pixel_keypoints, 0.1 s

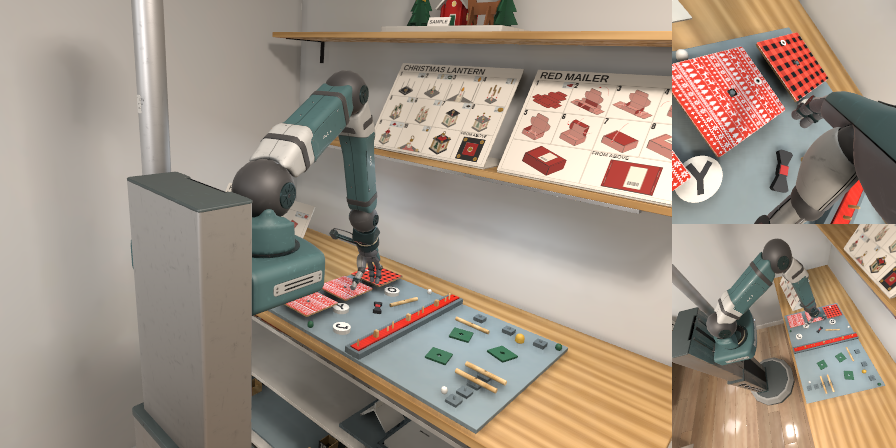R 81 179 1470, -16 98 12, 46 -3 89, 96, tips 15 -27 115, 21 121 115, 4 121 116. Base. Camera 1582, 5 -95 -30

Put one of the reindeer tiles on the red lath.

R533531501518595501534587501t500500500i500500500m500500500 B500500500
